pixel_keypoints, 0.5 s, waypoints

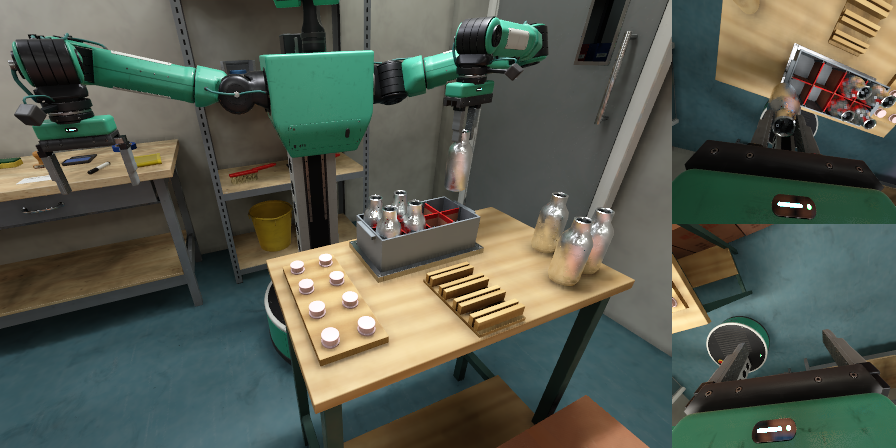R -461 -80 621, 4 88 48, -96 17 -23, 110. L 310 -216 777, 4 88 48, -86 28 -44, 32. Base. Camera 466, -4 -88 -48

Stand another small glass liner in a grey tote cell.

R239343500 L598287447586373453598369449 B500500500
